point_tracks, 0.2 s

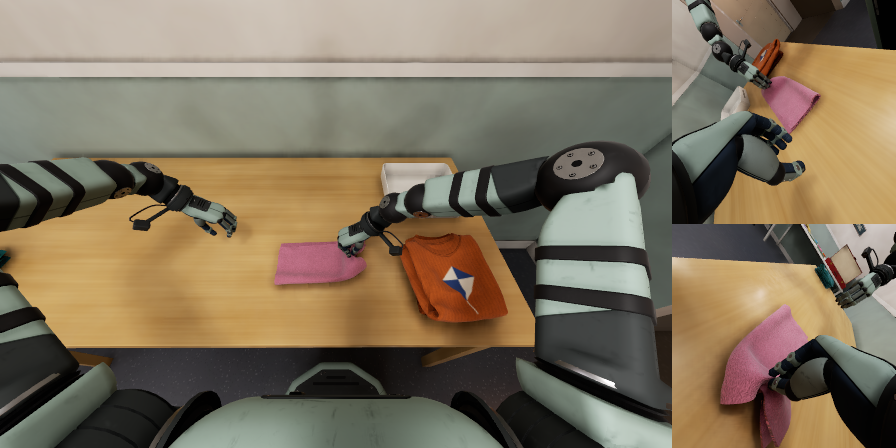R 38 83 643, 0 61 79, -100 3 -2, 0, tips 11 29 105, 19 40 105, 2 42 107, -11 38 102. L -309 23 603, -1 61 79, -100 -1 0, 28, tips 12 -19 104, 18 -60 105, 4 -59 105, -10 -60 102. Base. Head 0 52. Camera 617, 0 -61 -79
0: (350.6, 227.2, 0.547)
1: (351.7, 251.8, 0.643)
2: (344.7, 252.1, 0.642)
3: (0.011, 0.029, 0.105)
4: (0.019, 0.040, 0.105)
5: (0.002, 0.042, 0.107)
6: (-0.011, 0.038, 0.102)
10: (199.2, 200.9, 0.508)
11: (211.2, 231.5, 0.603)
12: (229.2, 231.7, 0.603)
13: (0.012, -0.019, 0.104)
14: (0.018, -0.060, 0.105)
15: (0.004, -0.059, 0.105)
16: (-0.010, -0.060, 0.102)
base: (0.000, 0.000, 0.000)
head: (0.000, 0.908)

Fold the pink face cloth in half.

0: (351.0, 227.3, 0.548)
1: (352.1, 251.9, 0.644)
2: (345.1, 252.2, 0.643)
3: (0.015, 0.054, 0.095)
4: (0.016, 0.027, 0.099)
5: (0.005, 0.032, 0.102)
6: (-0.010, 0.038, 0.102)
10: (199.1, 201.0, 0.508)
11: (211.1, 231.6, 0.603)
12: (229.3, 231.7, 0.603)
13: (0.012, -0.019, 0.105)
